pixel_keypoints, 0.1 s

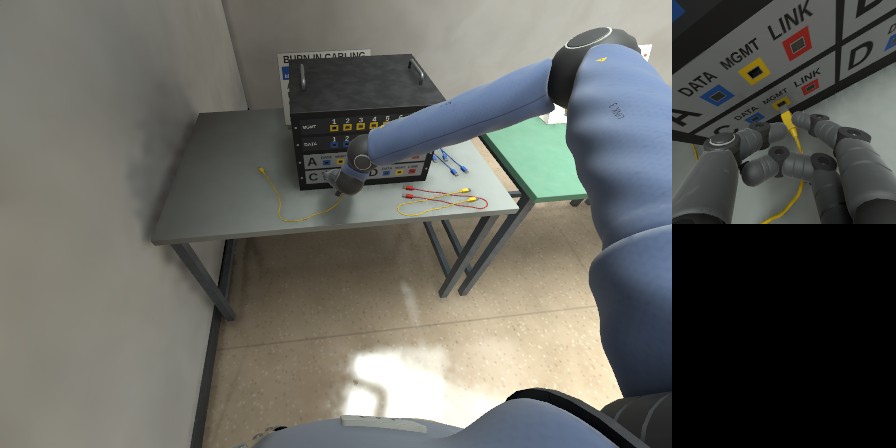R 13 -147 1036, -9 -11 99, 87 47 14, 0, tips 0 -7 169, 15 19 177, -15 -25 119. Base. Head -7 49. Camera 1564, 0 -65 -76

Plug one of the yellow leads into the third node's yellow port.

R508435503500437503505441503t500516490i500480492m500500500
